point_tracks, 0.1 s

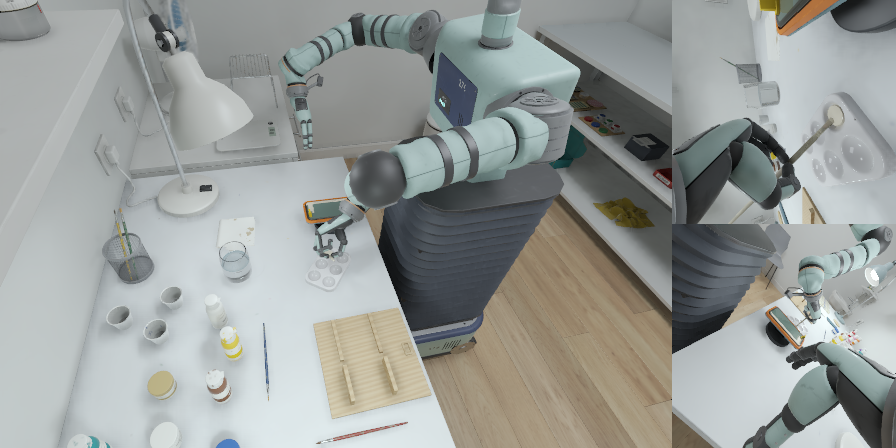R -93 -269 1104, -4 68 73, 22 72 -66, 81, tips 13 -16 101, 18 94 102, 3 95 103. L -16 87 872, 1 100 4, 100 -1 6, 0, tips 15 -30 90, 16 -45 91, 5 -38 54. Base. Camera 756, 4 -68 -73
0: (303.5, 98.7, 1.016)
1: (302.0, 126.3, 1.137)
2: (307.3, 144.7, 1.071)
3: (0.013, -0.016, 0.101)
4: (0.018, 0.094, 0.102)
5: (0.003, 0.095, 0.103)
10: (327.9, 209.1, 0.867)
11: (332.5, 258.6, 0.873)
12: (324.3, 258.8, 0.871)
13: (0.015, -0.030, 0.090)
14: (0.016, -0.045, 0.091)
15: (0.005, -0.038, 0.054)
base: (0.000, 0.000, 0.000)

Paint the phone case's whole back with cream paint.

0: (303.5, 98.7, 1.016)
1: (302.1, 126.3, 1.137)
2: (307.3, 144.6, 1.071)
4: (0.018, 0.095, 0.102)
10: (328.1, 206.6, 0.860)
11: (332.8, 256.5, 0.865)
12: (324.5, 256.7, 0.864)
13: (0.015, -0.034, 0.088)
14: (0.016, -0.042, 0.090)
